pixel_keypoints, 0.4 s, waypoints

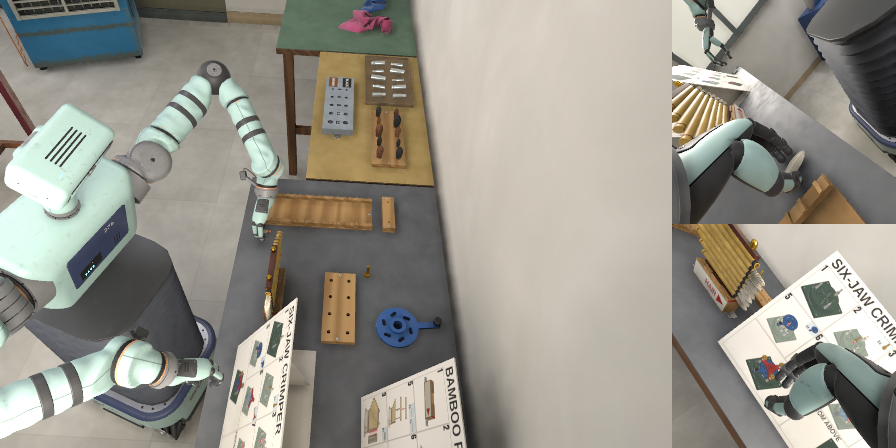R -275 325 928, -5 62 79, 98 -11 14, 21, tips 13 23 104, 17 57 106, 3 56 105. L -219 20 1314, -5 61 79, 12 -78 61, 23, tips 12 -23 104, 18 -59 105, 3 -58 105. Base. Camera 1063, 5 -62 -78

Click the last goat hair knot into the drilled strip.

R356698499355733499379728500t500500500 L421465500427495502423515498t500502501i500500501m500500500 B500500500
